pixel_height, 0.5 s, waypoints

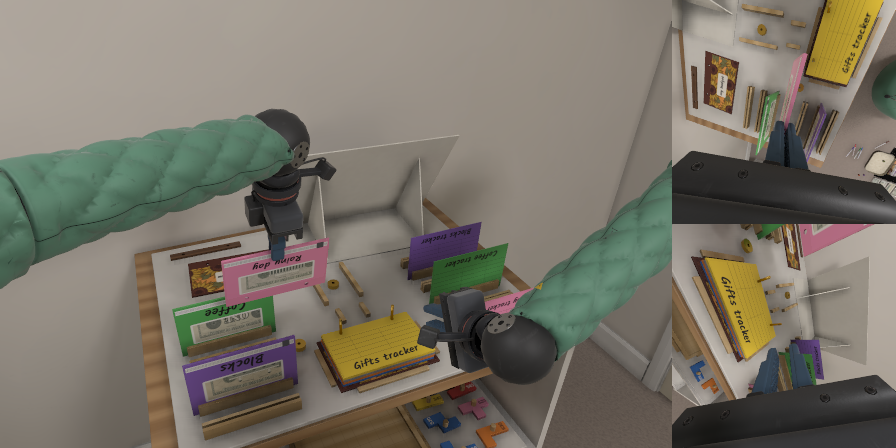R 157 556 624, -32 48 82, -18 -88 44, 16. L -99 454 670, -9 97 21, 36 23 -90, 3. Base. Camera 702, 0 52 86, 100 1 0

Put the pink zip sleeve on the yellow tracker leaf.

R480289169446500478500 L336273224563501525497 B500500500
